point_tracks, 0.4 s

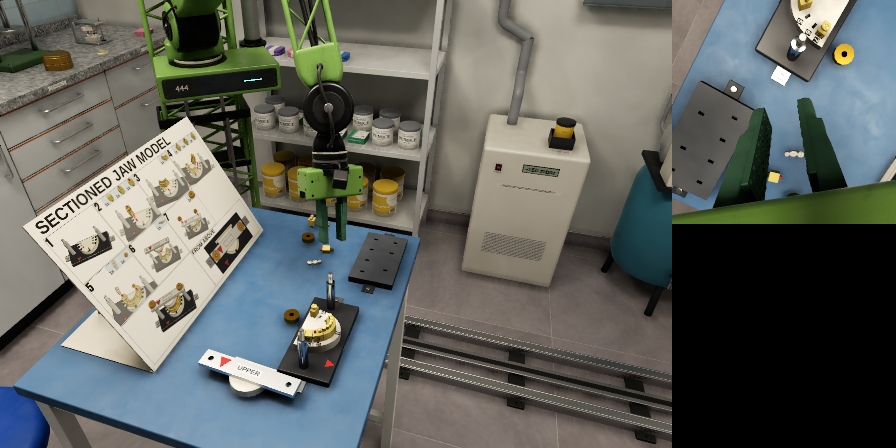R -6 34 891, 3 97 23, -89 13 -44, 25. Base. Camera 1513, -1 -82 -57
0: (329.6, 176.9, 0.864)
1: (342.3, 239.5, 0.901)
2: (320.7, 243.0, 0.882)
base: (0.000, 0.000, 0.000)

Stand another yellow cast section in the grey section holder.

0: (318.7, 177.9, 0.891)
1: (337.5, 234.7, 0.939)
2: (320.2, 242.3, 0.911)
